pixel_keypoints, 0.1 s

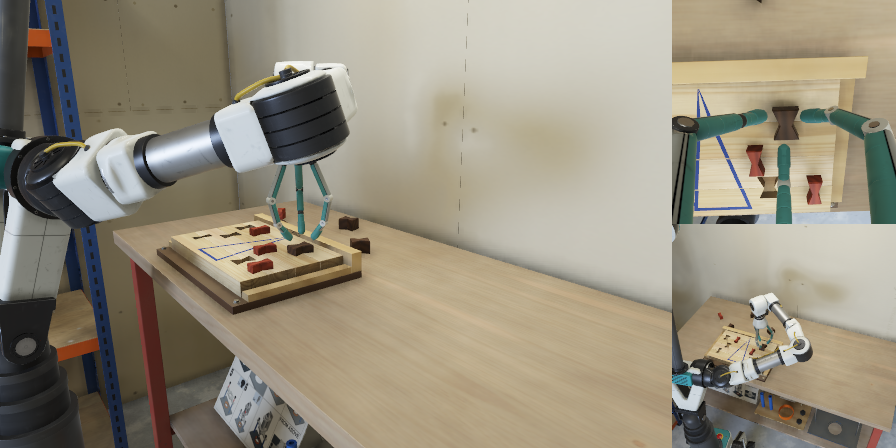R -69 17 1020, 3 97 25, 7 25 -97, 42, tips 0 -28 199, 24 14 200, -24 14 199. Base. Camera 1215, -2 -97 -26

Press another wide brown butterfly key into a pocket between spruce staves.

R486413545490491545485504541t500497500i504502500m497502500 B500500500
